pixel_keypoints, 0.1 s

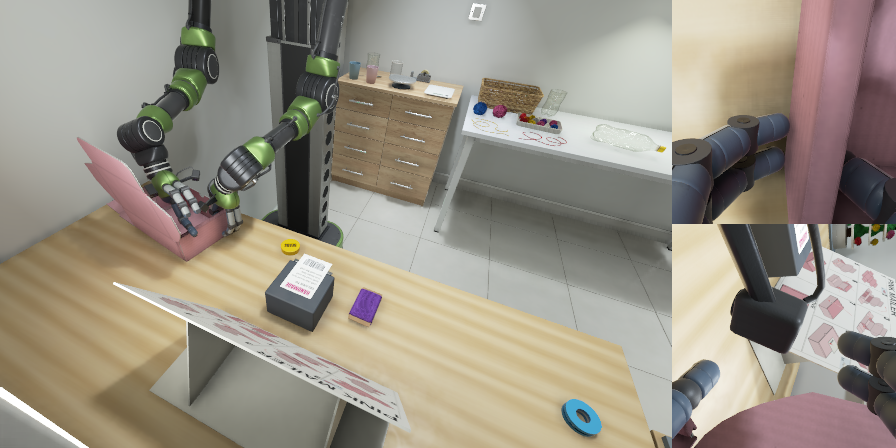R -344 -10 725, 63 73 -25, 32 -54 -78, 73, tips 0 -49 146, 12 41 147, -12 41 146. L -314 15 876, -15 81 57, -83 -41 36, 9, tips 0 20 146, 12 -5 146, -12 -6 145. Base. Camera 619, 7 -76 -64

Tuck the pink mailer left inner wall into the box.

R332445516358515524355477506t500482496i500500500m500499500 L388453500386503502395511498t500505500i500491501m500492500 B500500500
